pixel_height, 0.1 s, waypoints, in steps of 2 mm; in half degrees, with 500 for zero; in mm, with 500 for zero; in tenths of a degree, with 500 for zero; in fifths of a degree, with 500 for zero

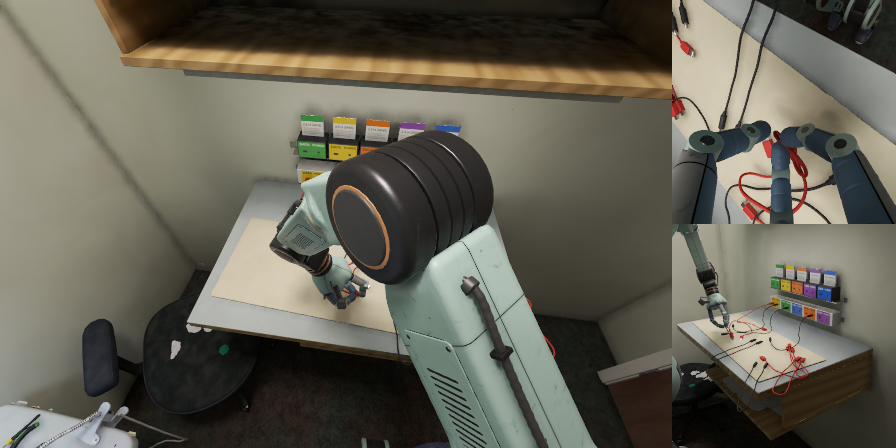R 43 655 319, 50 87 -3, -86 49 15, 9, tips 0 -23 147, 8 1 143, -8 1 143. Base. Head 8 50. Camera 1555, 0 77 64, 100 0 0

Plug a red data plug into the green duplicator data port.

R351291449500472499491t500500500i491499495m509499495 B500500500 E498501
